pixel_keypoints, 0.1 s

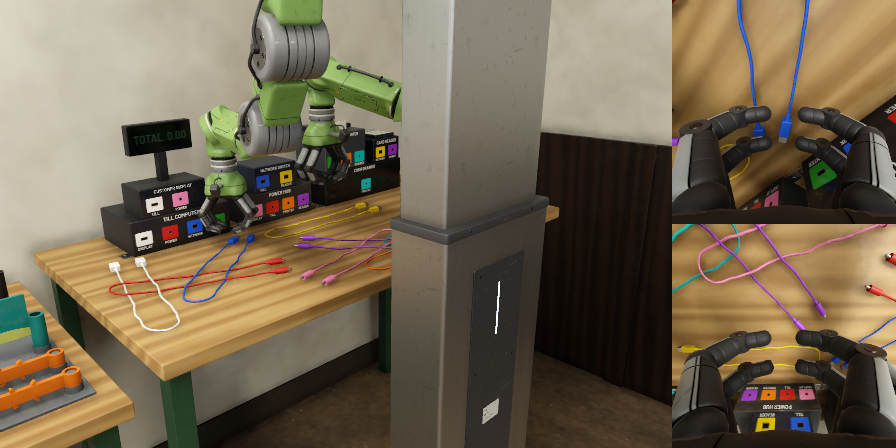R -29 -97 1388, 2 95 31, -75 22 -62, 23, tips 18 -20 131, 18 20 130, -18 20 130, -18 -20 130. L -253 18 1385, 3 95 31, -99 -2 14, 26, tips 18 21 130, 18 -21 130, -18 -20 130, -18 21 130. Base. Camera 477, -2 -95 -31

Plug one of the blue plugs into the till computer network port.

R486363500495436502479440499t500500500i500501500m500501500r500501500 L388439504383511507402513500t500499500i500500500r500500500
